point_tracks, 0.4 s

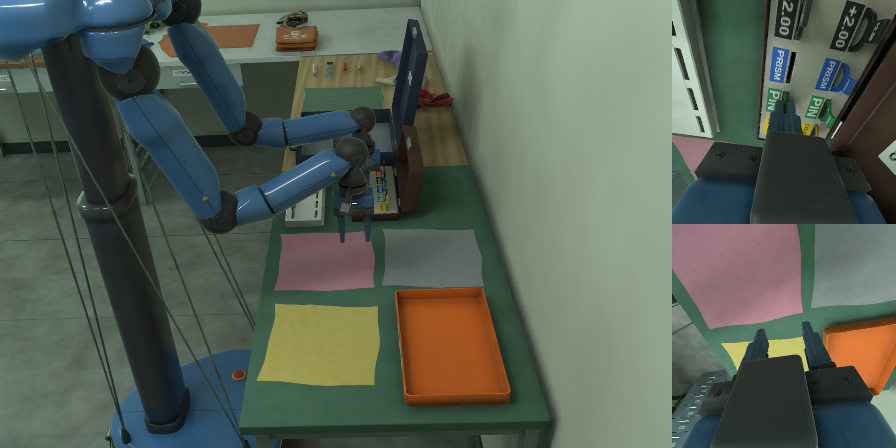R 46 27 1614, 5 82 56, 100 -4 -3, 50. L 82 -102 1957, 4 83 56, 100 -3 -4, 4. Base. Camera 1070, -5 -83 -56
0: (352.1, 192.1, 1.546)
1: (339.5, 234.7, 1.615)
2: (368.3, 233.7, 1.613)
10: (362.1, 152.1, 1.890)
11: (367.1, 188.2, 1.957)
12: (358.9, 188.4, 1.958)
base: (0.000, 0.000, 0.000)

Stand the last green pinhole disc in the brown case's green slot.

0: (352.1, 192.1, 1.546)
1: (339.5, 234.7, 1.615)
2: (368.3, 233.6, 1.613)
10: (362.1, 152.8, 1.891)
11: (367.3, 188.8, 1.958)
12: (358.8, 189.1, 1.959)
